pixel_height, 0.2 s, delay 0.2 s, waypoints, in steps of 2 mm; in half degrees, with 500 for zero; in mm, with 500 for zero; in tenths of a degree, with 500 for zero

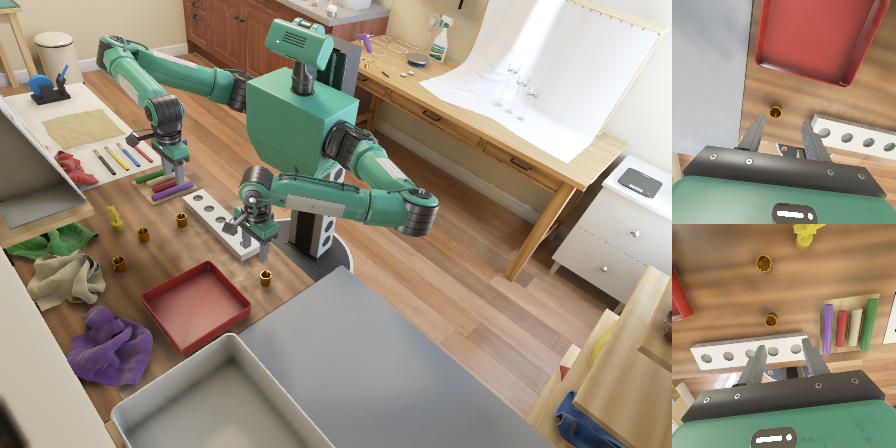R -361 762 965, -1 100 1, -75 -1 67, 52. L -96 787 731, -1 100 0, -75 0 66, 52. Base. Camera 1727, 10 67 74, 99 -14 0

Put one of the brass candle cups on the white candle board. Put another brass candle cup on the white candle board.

R178199447500501500500 L263262444500501500500
